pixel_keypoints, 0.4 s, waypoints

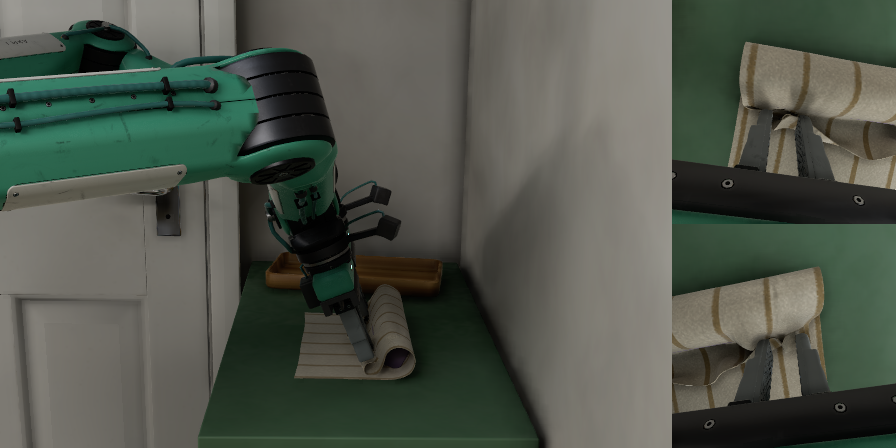R 36 160 1197, 37 90 22, -1 24 -97, 22. L 35 121 1360, 37 90 23, -1 25 -97, 22. Base. Camera 1332, 1 -97 -24

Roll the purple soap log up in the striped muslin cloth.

R492540496523654497524672497 L492496497520612497520598497 B500500500
